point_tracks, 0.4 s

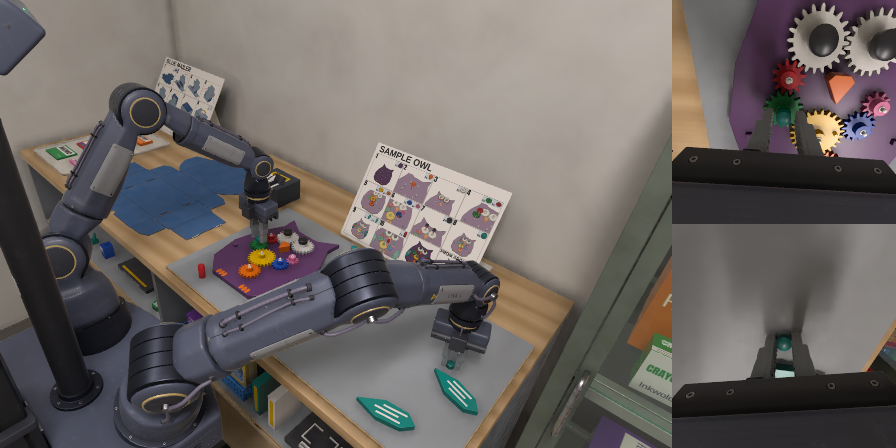R 251 299 990, -7 84 55, 93 25 -28, 17. L -215 33 1273, -6 84 54, 74 40 -53, 25. Base. Camera 799, 7 -83 -55
0: (462.5, 321.0, 0.925)
1: (442.0, 357.7, 0.995)
2: (458.9, 363.4, 0.985)
10: (257.0, 197.4, 1.208)
11: (263.5, 238.1, 1.261)
12: (253.0, 231.4, 1.285)
base: (0.000, 0.000, 0.000)

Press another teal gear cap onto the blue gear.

0: (462.5, 305.0, 0.908)
1: (445.5, 344.8, 0.976)
2: (455.1, 347.9, 0.970)
10: (254.4, 185.4, 1.194)
11: (262.5, 226.9, 1.247)
12: (251.3, 219.7, 1.274)
